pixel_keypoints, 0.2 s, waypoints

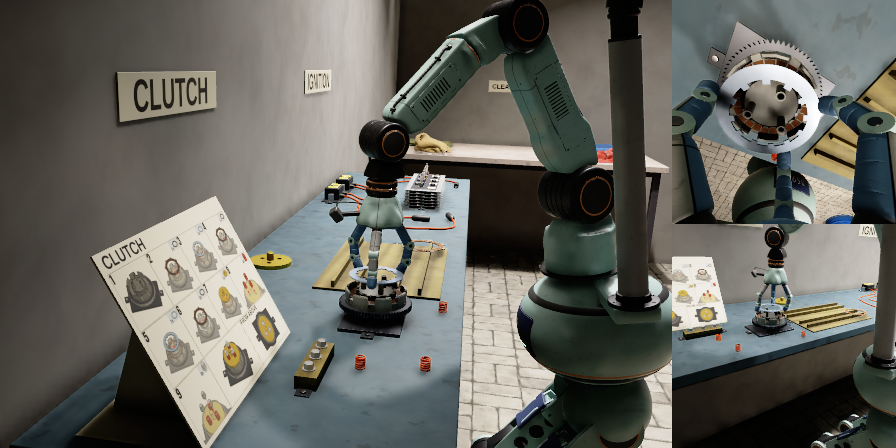R 82 88 1278, -3 97 25, 20 -24 95, 98, tips 0 -77 146, 40 23 147, -40 23 147. Base. Camera 476, 3 -97 -24

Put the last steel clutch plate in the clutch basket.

R544485502537586508545562497t500506502i497496500m503496500 B500500500
